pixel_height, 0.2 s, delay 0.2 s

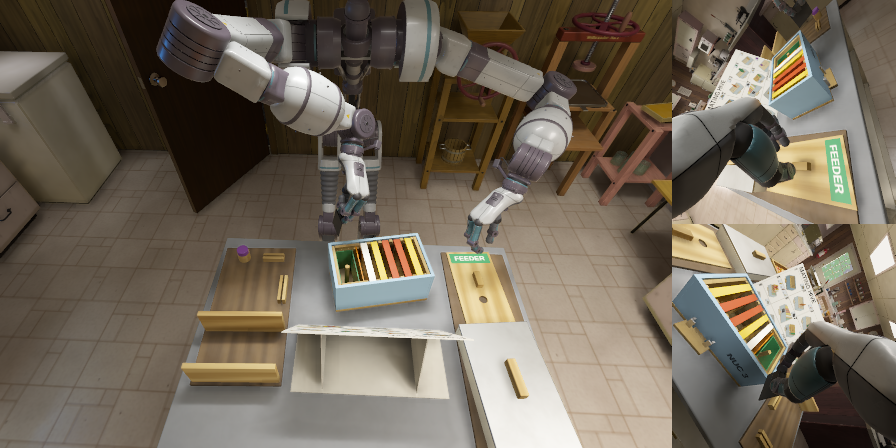R 14 741 731, -42 89 -17, 32 -3 -95, 0, tips 30 43 154, 30 77 156, 8 42 104. L 428 803 675, 14 97 -22, 88 -2 48, 31, tips 21 -32 153, 30 -84 155, 6 -84 154. Base. Camera 954, 0 73 68, 100 0 0

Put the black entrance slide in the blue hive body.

R351212214501463499500t501505499i501496500m500500500 L482241151500500500499t500500500i500500500m500500500 B500500500
